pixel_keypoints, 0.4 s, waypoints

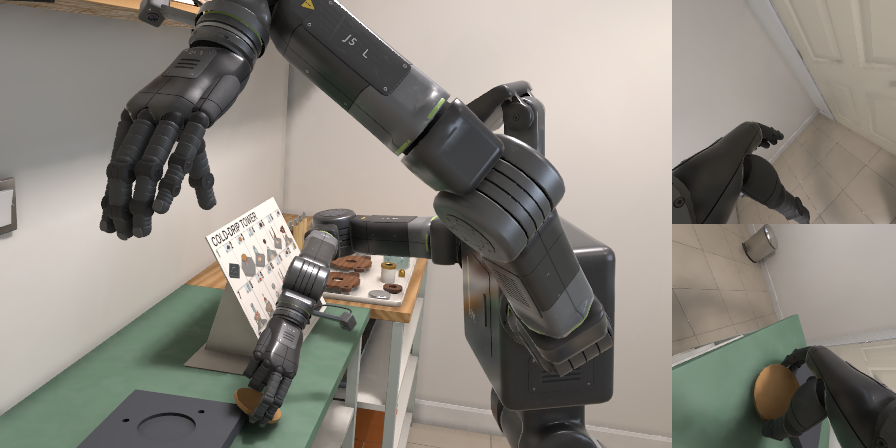R -128 297 1158, -52 84 15, 13 25 -96, 81, tips 15 -1 125, 24 95 125, 7 95 125, -10 40 61, -21 40 55. L -146 -14 592, -6 97 23, 44 -18 88, 96, tips 15 12 123, 21 -106 124, 4 -106 125, -13 -107 122, -28 -104 102. Base. Camera 597, 6 -97 -23

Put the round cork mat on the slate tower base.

R437640472410717472404752481t500508501i500496501m500497500r500501498l500501498 L331259500 B500500500
